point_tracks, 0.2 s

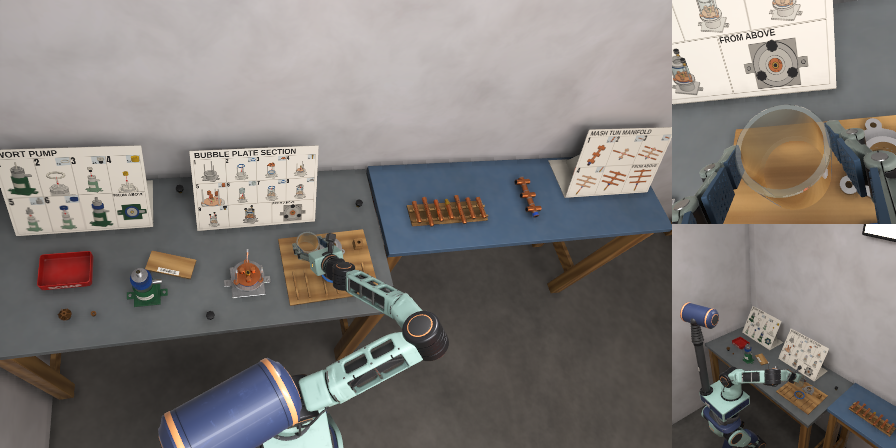R -93 70 1692, -42 -29 86, 90 -27 34, 79. Base. Camera 1598, 18 -47 -86
0: (321.4, 255.8, 1.589)
1: (294.1, 247.6, 1.675)
2: (320.9, 239.4, 1.709)
base: (0.000, 0.000, 0.000)

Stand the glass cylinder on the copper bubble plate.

0: (320.1, 252.3, 1.550)
1: (291.8, 245.1, 1.634)
2: (317.2, 235.8, 1.669)
